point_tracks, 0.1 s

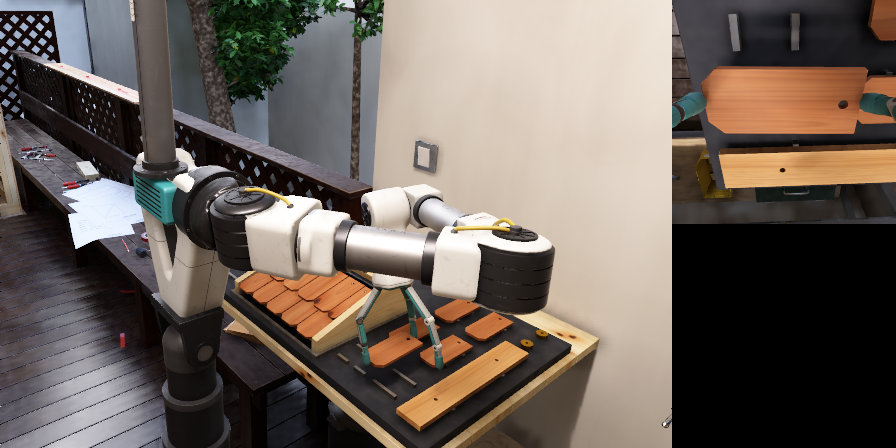R 138 253 1097, 17 96 22, 97 -20 12, 148, tips 0 -78 199, 66 38 200, -75 43 199. Base. Camera 764, 3 -92 -39
0: (395.4, 293.8, 1.071)
1: (363.5, 359.6, 1.087)
2: (444.1, 340.7, 1.107)
3: (0.000, -0.078, 0.199)
4: (0.066, 0.038, 0.200)
5: (-0.075, 0.043, 0.199)
base: (0.000, 0.000, 0.000)

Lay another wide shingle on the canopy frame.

0: (394.4, 288.9, 1.074)
1: (366.3, 353.6, 1.093)
2: (439.7, 336.2, 1.110)
3: (0.000, -0.072, 0.200)
4: (0.058, 0.028, 0.201)
5: (-0.075, 0.044, 0.200)
